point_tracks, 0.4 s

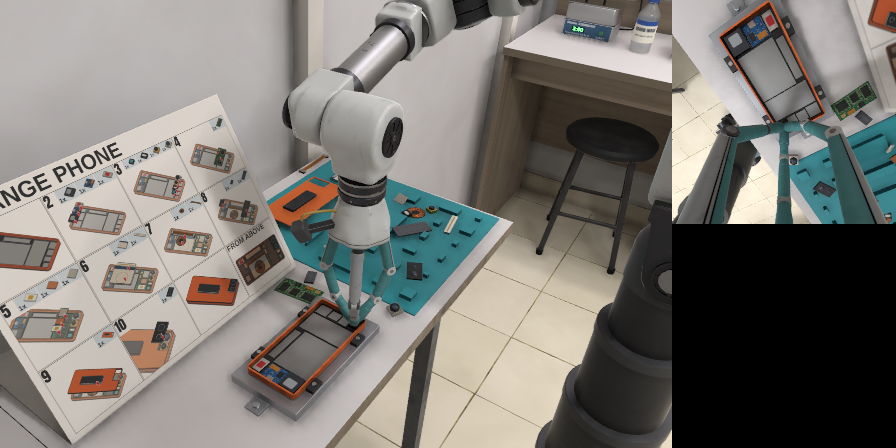R 26 131 850, -3 83 56, 9 -56 82, 0, tips 0 -5 199, 5 2 199, -4 3 199. Base. Camera 626, 3 -83 -56
0: (357.4, 247.4, 0.783)
1: (353.0, 319.7, 0.842)
2: (353.9, 310.1, 0.859)
3: (0.000, -0.005, 0.199)
4: (0.005, 0.002, 0.199)
5: (-0.004, 0.003, 0.199)
base: (0.000, 0.000, 0.000)

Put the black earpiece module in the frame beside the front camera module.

0: (360.1, 222.8, 0.761)
1: (355.1, 300.2, 0.818)
2: (356.1, 288.3, 0.838)
3: (0.000, 0.006, 0.195)
4: (-0.009, -0.005, 0.193)
5: (0.010, -0.005, 0.193)
base: (0.001, 0.000, 0.000)
